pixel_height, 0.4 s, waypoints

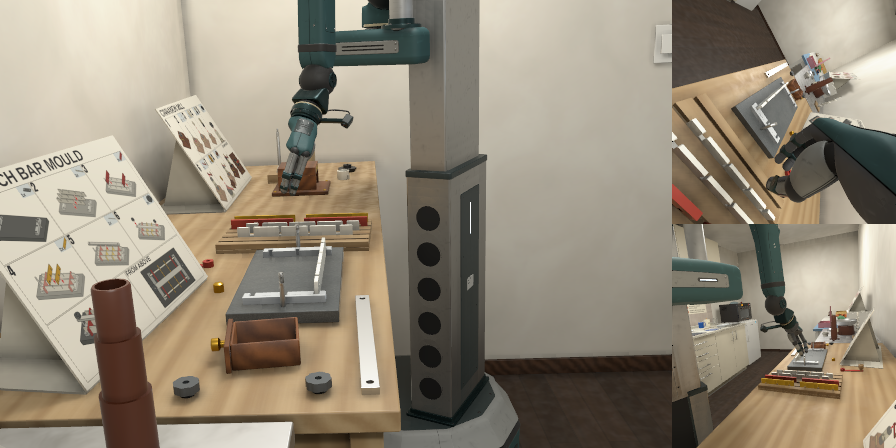R -103 286 1374, -32 95 3, -8 0 -100, 20, tips 15 29 125, 21 64 125, 4 65 126. Base. Camera 412, -1 26 97, 100 5 0

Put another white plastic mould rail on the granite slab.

R296227036500501498500t500499500i500500500m500500500 B501500500
